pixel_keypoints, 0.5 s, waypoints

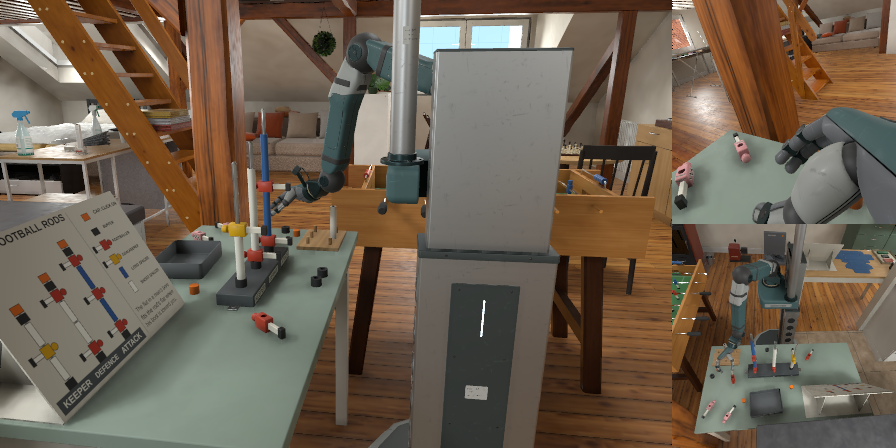R -193 -44 1548, -78 61 11, -9 -28 95, 45, tips 15 17 124, 21 77 125, 4 77 126. Base. Camera 504, 0 -96 -28

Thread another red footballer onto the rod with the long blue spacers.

R463468500433509495433499501t500499500i500501500m500499500 B500500500
